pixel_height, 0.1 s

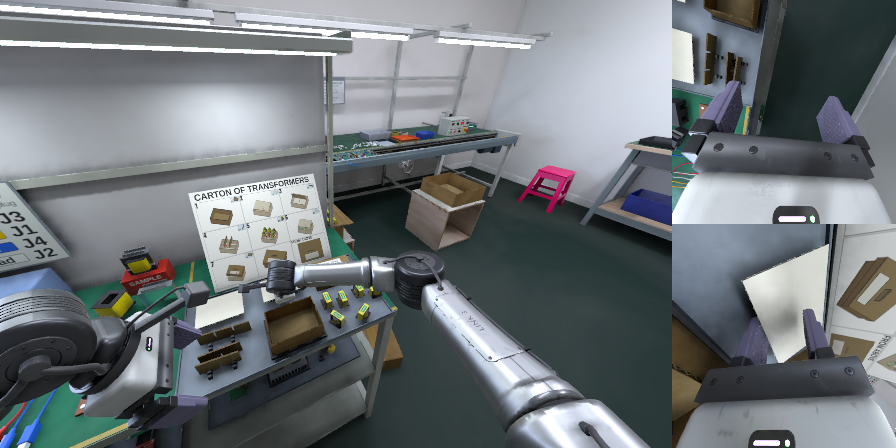R -174 569 479, -22 85 48, -35 -53 77, 44. L -217 357 154, 33 91 25, 49 6 -87, 94. Base. Camera 610, 0 55 83, 100 0 0

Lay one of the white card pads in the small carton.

R280289041500500500469 B500500500
